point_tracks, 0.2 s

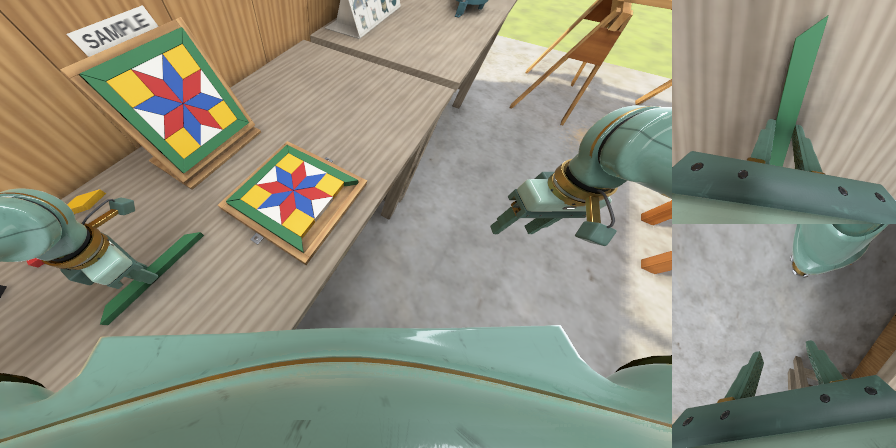R 357 7 447, 0 49 87, -100 0 0, 60. L -397 101 463, 0 48 87, 83 49 -27, 24. Base. Camera 483, 0 -48 -88
0: (568.4, 188.8, 0.343)
1: (534.1, 226.3, 0.447)
2: (494.0, 226.4, 0.447)
10: (87.0, 250.0, 0.358)
11: (149.8, 278.0, 0.457)
12: (136.9, 266.2, 0.469)
base: (0.000, 0.000, 0.000)

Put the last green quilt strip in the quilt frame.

10: (75.5, 243.9, 0.340)
11: (139.8, 270.9, 0.442)
12: (133.8, 265.4, 0.448)
